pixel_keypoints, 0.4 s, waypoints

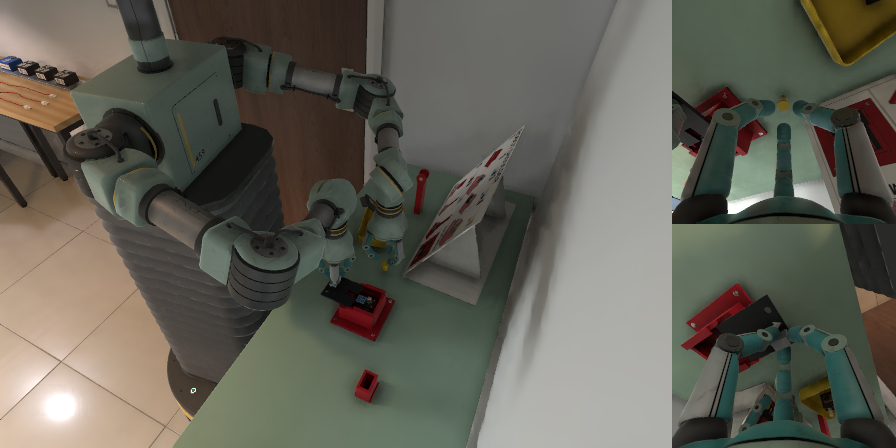R -4 122 1014, 1 73 69, -2 -69 73, 13, tips 0 -14 146, 12 7 146, -13 7 146. L 123 77 1061, 3 73 69, 45 -62 64, 25, tips 0 20 146, 17 -10 147, -18 -10 146. Base. Camera 860, -3 -73 -69

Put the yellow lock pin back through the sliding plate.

R501527494500584499500574490t499507497i497498498m507492496 L551492500552535502544556498t500500500i501499499m500500500 B500500500
